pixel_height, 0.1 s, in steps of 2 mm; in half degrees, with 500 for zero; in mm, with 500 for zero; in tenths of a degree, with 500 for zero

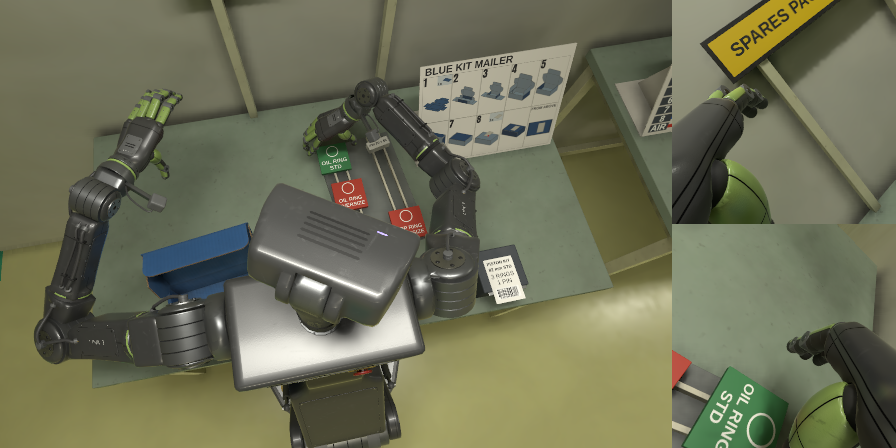R -16 1045 601, 0 100 1, -98 0 -21, 96, tips 15 -18 120, 21 110 122, 4 112 122, -12 113 119, -28 110 98. L -343 778 473, 20 80 56, -25 59 -76, 96, tips 15 36 106, 21 -130 107, 4 -131 108, -12 -131 104, -30 -124 84. Base. Camera 1945, 0 94 34, 100 0 0

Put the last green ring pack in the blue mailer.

R331147443500500500499t500500500i500504498m500500500r499500500l500500500 L173136584500500500500t500500499i500500500m500500500r500500500l500498499 B500500500
